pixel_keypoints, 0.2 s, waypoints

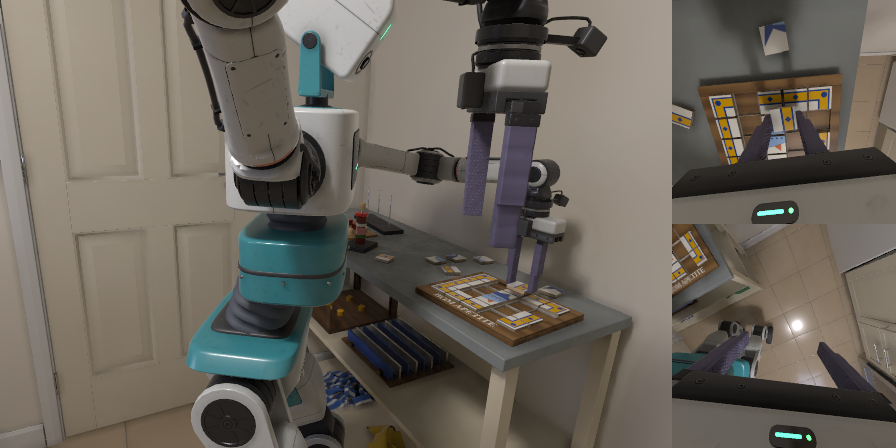R 173 -6 490, -4 97 26, -9 25 -96, 128. L 436 138 996, -5 96 26, 56 24 -79, 44. Base. Camera 433, 4 -96 -26

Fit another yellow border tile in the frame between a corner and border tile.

R662331499634471500666518500 L706525452709609453686594452 B500500500
